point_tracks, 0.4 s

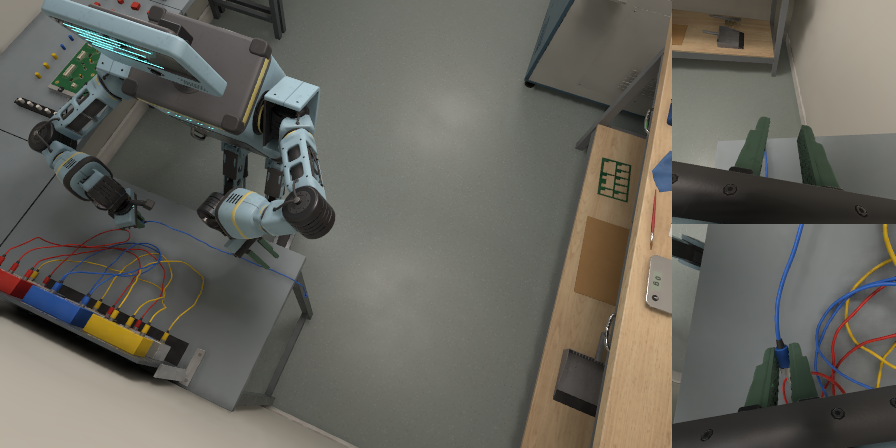R -617 -6 1362, 1 39 92, 20 90 -38, 12. L -187 102 1223, 65 68 34, -61 74 -29, 30. Base. Camera 2174, 0 -38 -92
0: (121.3, 204.9, 1.251)
1: (138.9, 216.5, 1.368)
2: (139.2, 225.7, 1.356)
10: (237.9, 230.6, 1.182)
11: (263.0, 265.9, 1.216)
12: (274.6, 252.3, 1.231)
base: (0.000, 0.000, 0.000)

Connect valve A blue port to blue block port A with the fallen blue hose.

0: (121.5, 205.1, 1.251)
1: (139.1, 218.4, 1.366)
2: (139.3, 224.1, 1.358)
10: (238.1, 230.7, 1.182)
11: (263.1, 266.0, 1.216)
12: (274.8, 252.4, 1.231)
base: (0.000, -0.038, -0.001)
